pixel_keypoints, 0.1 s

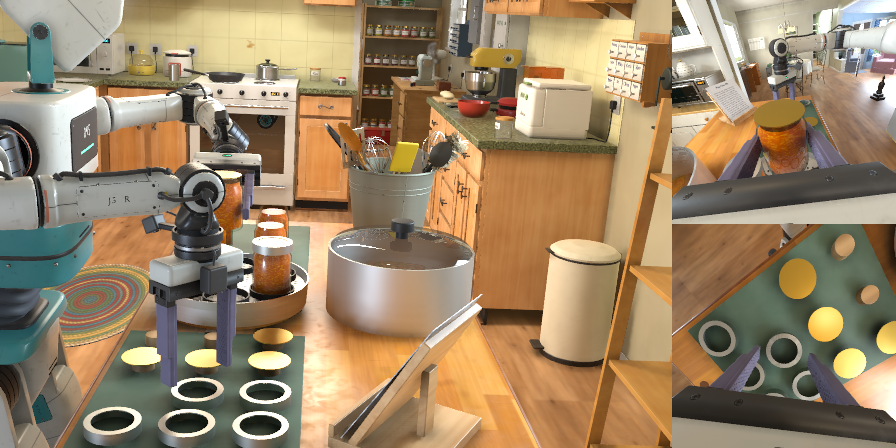R -197 202 1147, -5 97 26, 67 -16 73, 87. L -203 -25 1444, 5 58 -82, -100 -3 -8, 71. Camera 561, 5 -96 -26

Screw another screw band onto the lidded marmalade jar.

R362614505331750505390715505 L390424500364476500409478500
